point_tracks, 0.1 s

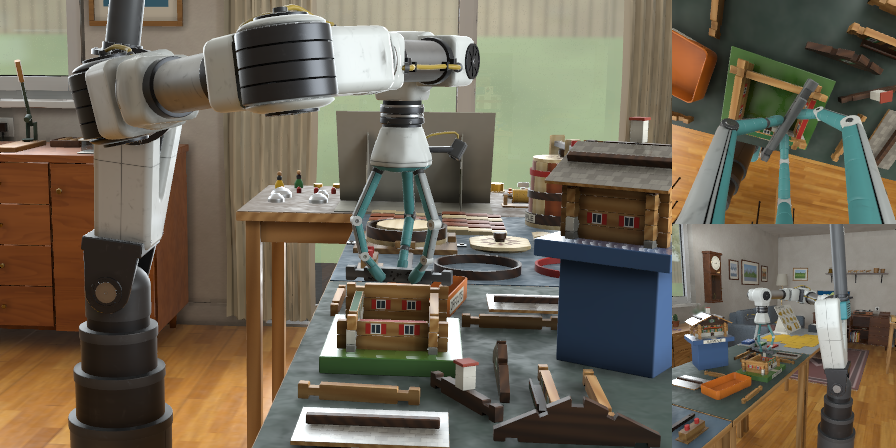R 88 67 1475, -1 99 15, -31 15 -94, 27, tips 0 -7 199, 23 14 199, -23 14 200. Base. Camera 425, 1 -99 -16
0: (399.9, 185.3, 1.456)
1: (402.8, 268.0, 1.497)
2: (394.3, 274.4, 1.453)
3: (0.000, -0.007, 0.199)
4: (0.023, 0.014, 0.199)
5: (-0.023, 0.014, 0.200)
base: (0.000, 0.000, 0.000)

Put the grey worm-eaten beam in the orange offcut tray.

0: (405.7, 178.6, 1.516)
1: (410.5, 259.4, 1.548)
2: (398.2, 262.9, 1.523)
3: (0.000, 0.001, 0.196)
4: (0.020, 0.009, 0.199)
5: (-0.019, 0.008, 0.199)
